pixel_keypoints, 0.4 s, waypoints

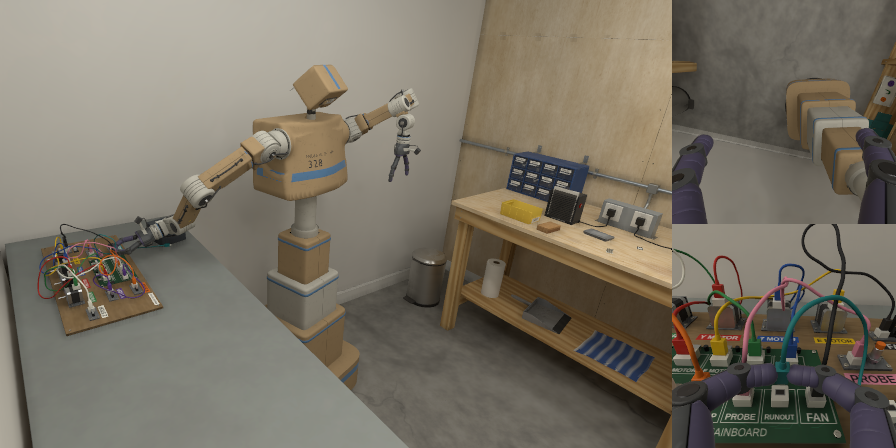R -824 99 1604, -80 43 -43, -58 -35 73, 6, tips 0 -13 129, 0 10 130. L 280 -215 1928, -6 92 38, -60 27 -75, 126, tips 0 75 146, 0 -74 147. Base. Camera 814, 6 -92 -38

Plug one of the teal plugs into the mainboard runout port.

R311521503279544505278541500t500515489i500476482 L565387500 B500500500
